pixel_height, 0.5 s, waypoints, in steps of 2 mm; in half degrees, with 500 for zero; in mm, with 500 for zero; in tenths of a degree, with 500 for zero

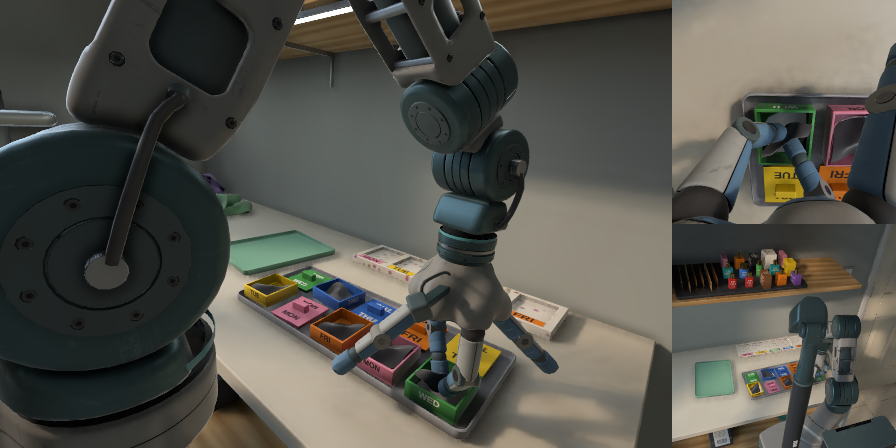R 147 295 360, 0 100 -1, -7 1 100, 1, tips 0 -9 157, 128 0 134, 0 11 158, -128 0 134. Base. Camera 1102, 1 28 96, 100 -5 0

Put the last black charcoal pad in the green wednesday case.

R444376404501500500520t500487500i500500499m500507500r500500500 B500500500
